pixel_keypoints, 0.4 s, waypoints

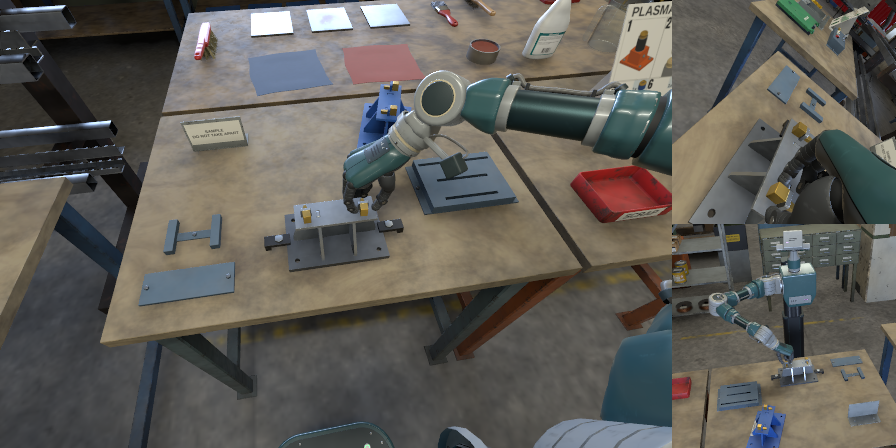R 54 -32 582, 1 58 81, -99 14 -9, 13, tips 15 27 124, 15 66 125, 6 44 74, -10 40 66, -21 39 59. Base. Head -10 54. Camera 556, 0 -59 -81

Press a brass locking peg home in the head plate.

R533399500535471499521474500t500505501i500493500m500500499r500500500l500500500 E500500
